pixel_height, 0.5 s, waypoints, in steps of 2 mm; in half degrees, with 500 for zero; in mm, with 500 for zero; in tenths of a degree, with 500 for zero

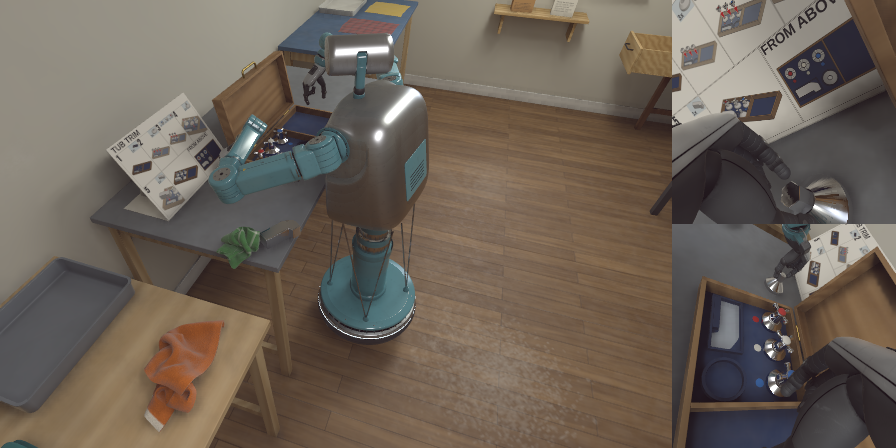R -75 811 1594, 12 99 7, -85 14 -50, 40, tips 15 9 125, 15 84 125, 7 44 74. L -377 943 1259, 0 100 0, 99 0 10, 25, tips 16 -19 125, 15 -74 125, 7 -43 74. Base. Camera 1824, 1 69 72, 100 -1 0

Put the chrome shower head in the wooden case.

R315098507501500500499t500500500i500500500m500500500 L233172439500506500501t500500500i500500500m500500500 B500500500
